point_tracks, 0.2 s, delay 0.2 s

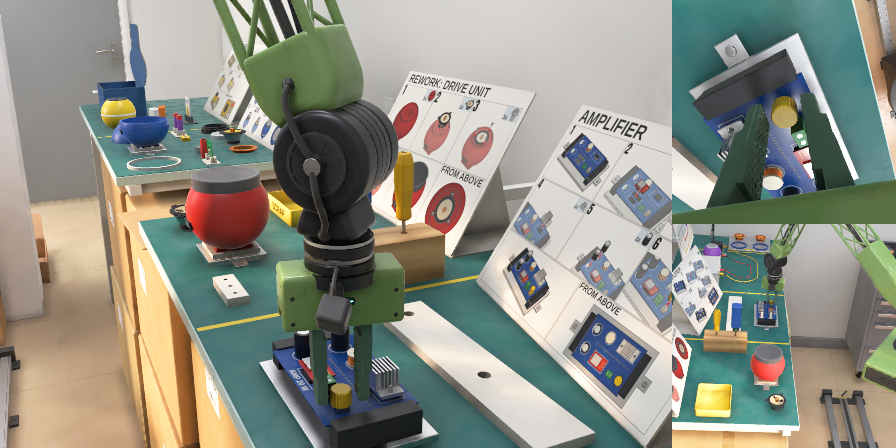R 5 169 673, 2 95 31, -98 7 -18, 29. Base. Camera 1333, -1 -95 -31
0: (338.7, 283.2, 0.636)
1: (365.0, 394.7, 0.677)
2: (315.7, 400.6, 0.669)
base: (0.000, 0.000, 0.000)

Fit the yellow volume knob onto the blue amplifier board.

0: (337.2, 243.9, 0.631)
1: (363.7, 358.7, 0.672)
2: (313.9, 364.2, 0.663)
